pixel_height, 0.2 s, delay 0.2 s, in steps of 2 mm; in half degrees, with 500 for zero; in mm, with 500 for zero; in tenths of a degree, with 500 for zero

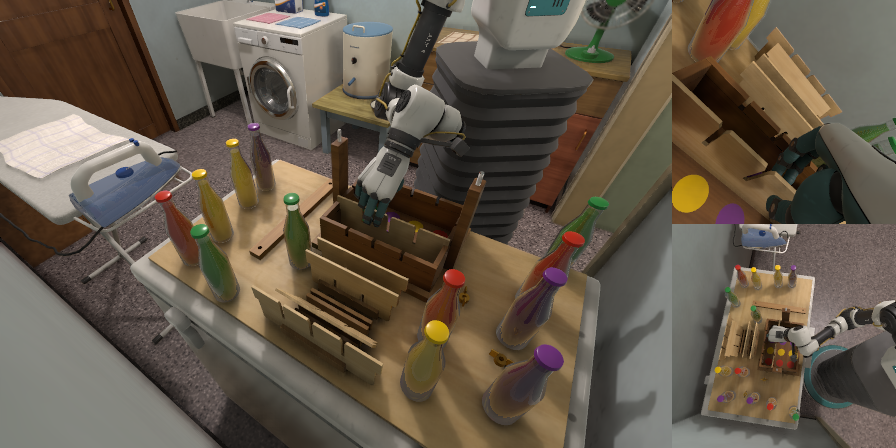R 75 473 505, -17 98 6, -50 -3 -87, 17, tips 15 31 124, 24 63 125, 6 63 125, -10 41 65, -21 39 59. Base. Camera 1425, -2 70 71, 100 3 0

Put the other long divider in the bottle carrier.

R373206501503502499501t500500500i500500500m500501500r500500501l500500500 B500500500
